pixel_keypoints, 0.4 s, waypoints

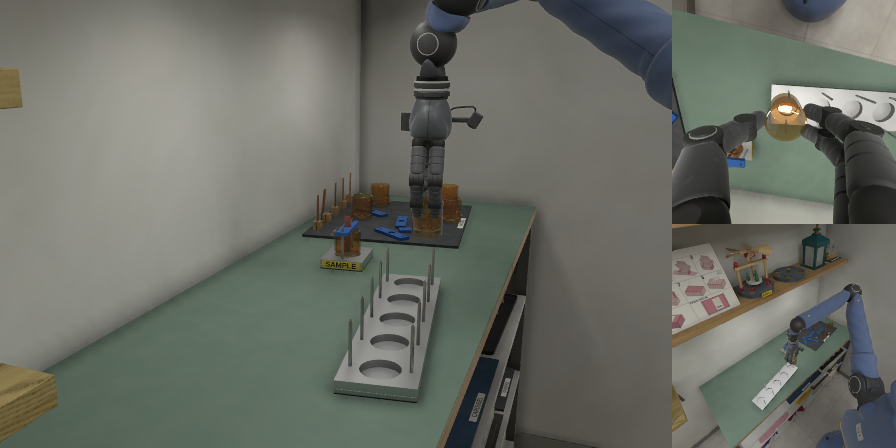R 161 -40 1127, 0 96 27, -22 26 -94, 45, tips 0 -34 176, 15 34 178, -15 34 177. Base. Camera 415, 0 -97 -25

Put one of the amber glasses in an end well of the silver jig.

R577369368577480369573491374t500511497i500491498m500492498 B500500500
